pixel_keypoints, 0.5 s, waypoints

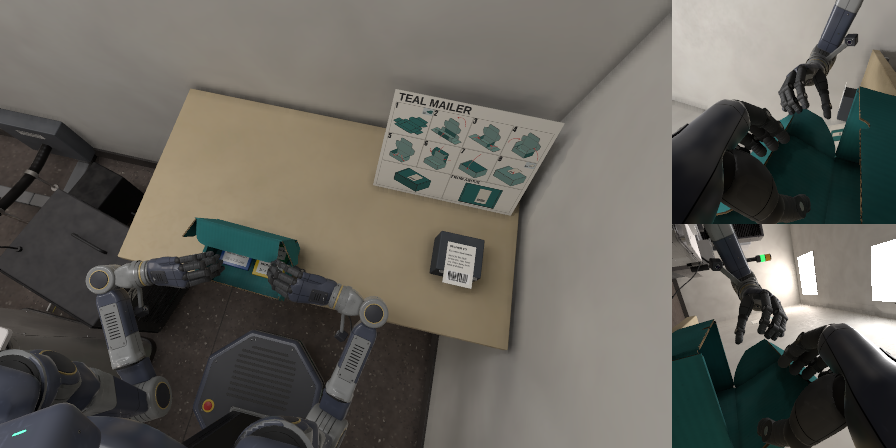R -126 118 904, -60 -49 63, -74 5 -67, 56, tips 15 11 124, 21 82 125, 4 83 125, -12 85 122, -27 86 109. L -308 97 911, 73 -33 59, -67 -21 71, 57, tips 15 -11 125, 21 -83 125, 4 -83 125, -12 -83 122, -27 -85 110. Base. Camera 1883, 0 -32 -95

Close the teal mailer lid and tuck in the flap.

R475614500461567500435572501t500500500i500500501m500500500r500496500l500500500 L327588500370552497382564503t500501500i500500500m500500500r500500500l500500500 B500500500
